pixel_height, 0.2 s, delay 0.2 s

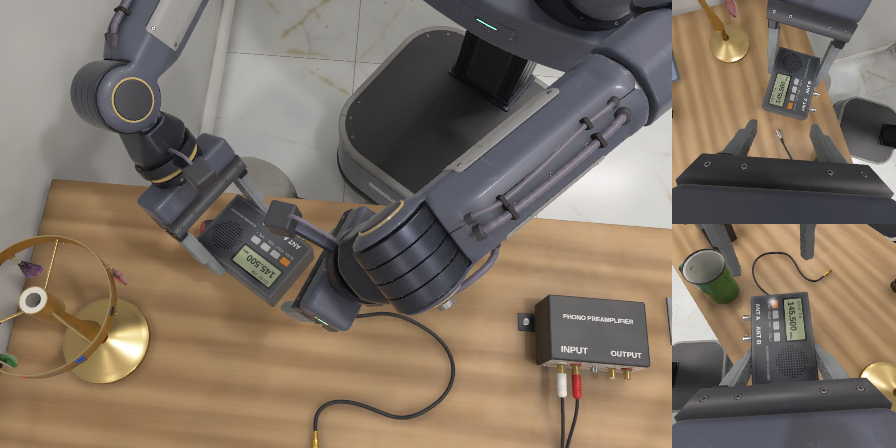R -111 718 253, 45 81 -37, -62 -1 -79, 80. L -21 662 190, -36 91 19, 46 0 89, 75. Camera 815, 1 94 35, 100 -1 0

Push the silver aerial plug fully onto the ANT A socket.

R238236098500500500490 L336305083503484502450
